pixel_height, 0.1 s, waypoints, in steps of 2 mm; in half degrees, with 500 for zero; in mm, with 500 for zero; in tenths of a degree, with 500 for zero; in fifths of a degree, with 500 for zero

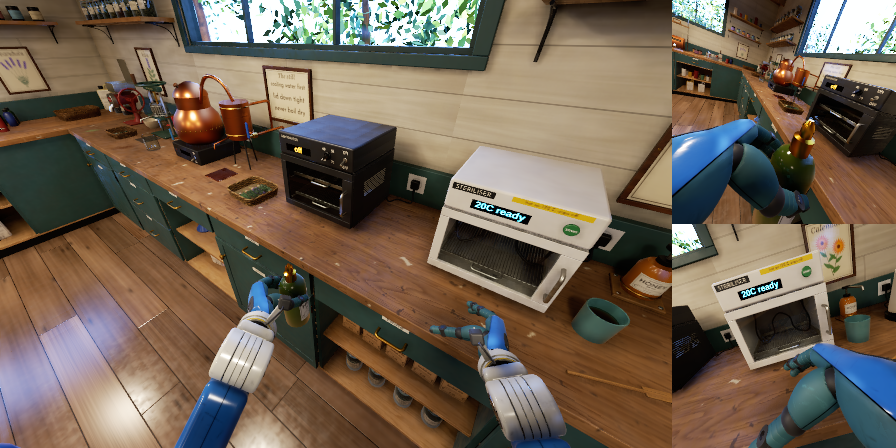R 262 504 347, -42 53 74, 87 0 49, 96, tips 15 -12 123, 21 106 124, 4 106 125. L -100 471 398, 57 50 65, 76 0 -65, 52, tips 15 -10 125, 20 -76 125, 4 -78 125. Base. Head 6 36. Camera 1472, 0 58 81, 100 0 0

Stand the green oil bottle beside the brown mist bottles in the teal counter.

R454317485501500500500 L291289502500500500486t505459490i500527492m500514496 B502517576 E503502
